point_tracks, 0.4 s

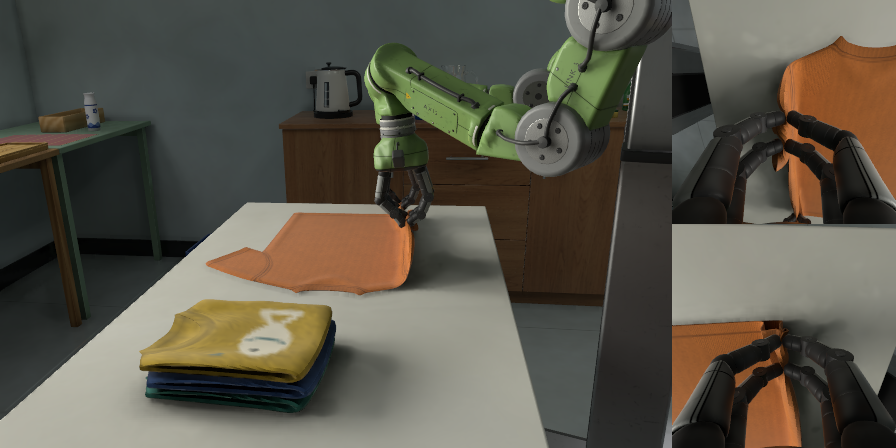R 150 -48 1330, 14 95 29, 98 -8 -20, 0, tips 18 -9 145, 18 6 143, -18 7 143, -18 -9 144. L 128 -12 1027, 14 95 28, -97 8 21, 0, tips 19 9 144, 18 -7 143, -18 -8 143, -18 7 143. Base. Camera 413, -3 -95 -31
0: (394.8, 150.6, 1.295)
1: (396.0, 202.3, 1.332)
2: (404.7, 201.6, 1.328)
3: (0.018, -0.009, 0.145)
4: (0.018, 0.006, 0.143)
5: (-0.018, 0.007, 0.143)
6: (-0.018, -0.009, 0.144)
10: (399.6, 149.9, 0.993)
11: (401.4, 216.8, 1.029)
12: (412.7, 215.9, 1.025)
13: (0.019, 0.009, 0.144)
14: (0.018, -0.007, 0.143)
15: (-0.018, -0.008, 0.143)
16: (-0.018, 0.007, 0.143)
base: (0.000, 0.000, 0.000)

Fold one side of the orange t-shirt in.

0: (381.4, 149.3, 1.300)
1: (387.7, 200.7, 1.334)
2: (396.2, 199.2, 1.330)
3: (0.018, 0.014, 0.132)
4: (0.018, -0.024, 0.124)
5: (-0.018, -0.024, 0.124)
6: (-0.018, 0.023, 0.124)
10: (364.0, 144.1, 1.001)
11: (372.8, 210.3, 1.035)
12: (383.8, 208.4, 1.031)
13: (0.019, -0.013, 0.131)
14: (0.018, 0.023, 0.124)
15: (-0.018, 0.022, 0.125)
16: (-0.018, -0.022, 0.125)
